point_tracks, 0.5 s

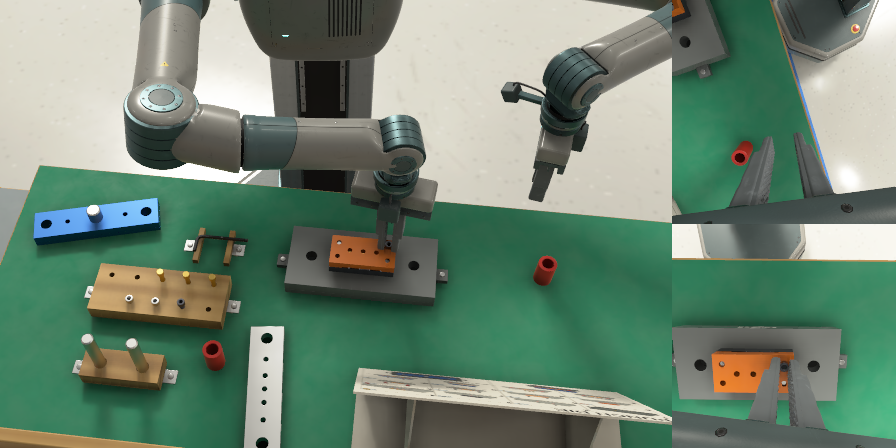R 91 30 1410, 0 56 83, 97 21 -14, 12. L 346 -65 1406, 0 56 83, 28 -80 54, 28. Base. Camera 2117, 0 -56 -83
0: (392.1, 199.8, 1.311)
1: (378.9, 238.8, 1.413)
2: (397.0, 242.6, 1.408)
10: (552.9, 139.4, 1.307)
11: (539.9, 174.1, 1.419)
12: (535.7, 195.6, 1.393)
base: (0.000, 0.000, 0.000)

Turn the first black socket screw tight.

0: (392.3, 199.8, 1.311)
1: (387.8, 235.7, 1.416)
2: (389.0, 245.5, 1.405)
10: (553.0, 139.3, 1.307)
11: (540.0, 174.1, 1.419)
12: (535.9, 195.5, 1.394)
